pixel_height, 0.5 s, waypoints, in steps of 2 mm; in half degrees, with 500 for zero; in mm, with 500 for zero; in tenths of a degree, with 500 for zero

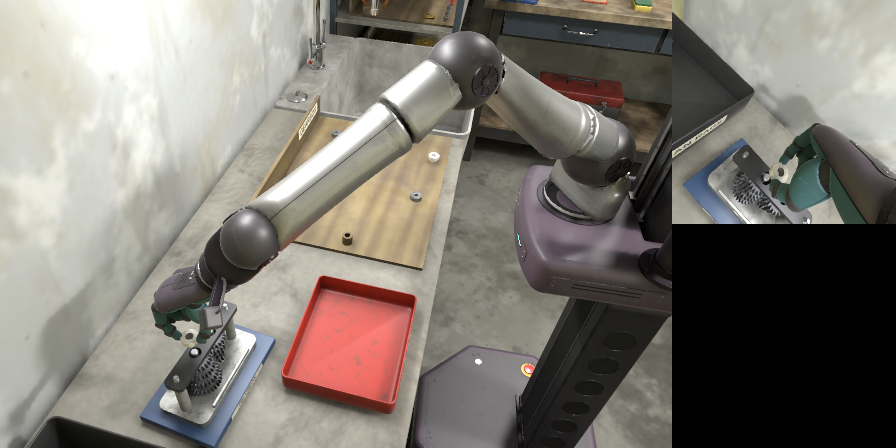R -216 675 475, 0 100 0, -99 0 12, 12, tips 16 28 124, 15 66 125, 6 45 63, -11 43 56, -22 42 51. Base. Camera 1697, 1 68 73, 100 -1 0

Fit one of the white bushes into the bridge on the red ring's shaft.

R190343501500500500488t500510498i501490497m500500500r500500500l501499500 B499500500
